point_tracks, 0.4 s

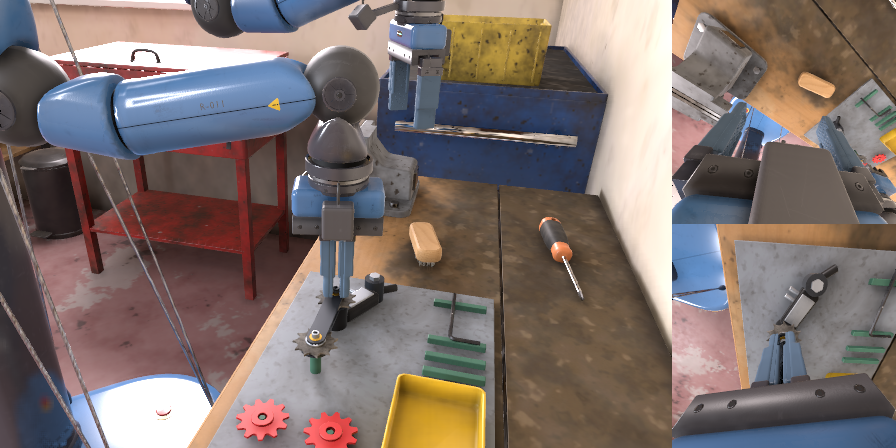R 1 67 617, -2 90 44, 100 2 0, 7. L 110 -168 790, -2 89 45, 25 44 -86, 94. Base. Camera 1202, 2 -90 -45
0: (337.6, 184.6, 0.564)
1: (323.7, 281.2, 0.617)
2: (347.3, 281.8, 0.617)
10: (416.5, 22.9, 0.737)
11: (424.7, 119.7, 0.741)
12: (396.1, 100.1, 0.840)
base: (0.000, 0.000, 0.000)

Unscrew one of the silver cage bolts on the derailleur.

0: (337.2, 184.8, 0.564)
1: (329.5, 285.2, 0.610)
2: (339.5, 277.7, 0.625)
10: (416.4, 22.9, 0.737)
11: (424.7, 119.7, 0.741)
12: (396.0, 100.1, 0.840)
